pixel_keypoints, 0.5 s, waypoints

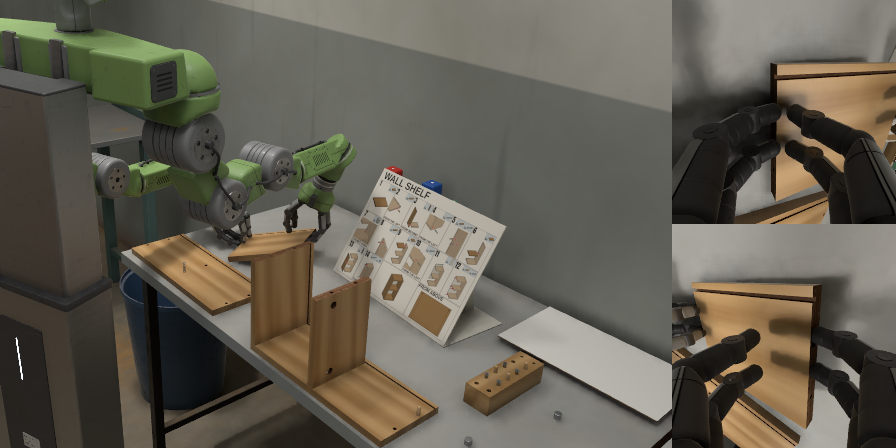R -92 19 1966, -38 79 48, 87 48 -10, 43, tips 18 -28 147, 18 31 147, -18 32 147, -18 -28 147. L -259 37 2036, 59 79 13, 74 -48 -47, 4, tips 18 9 147, 18 -10 147, -18 -10 146, -18 9 146. Base. Camera 909, 5 -91 -41

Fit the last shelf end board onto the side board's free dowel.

R460416496443472494458481494t500500500i500485497m500484496r500500500 L378469502407519502403523500t500500500i500502500m500503501r500501500 B500500501
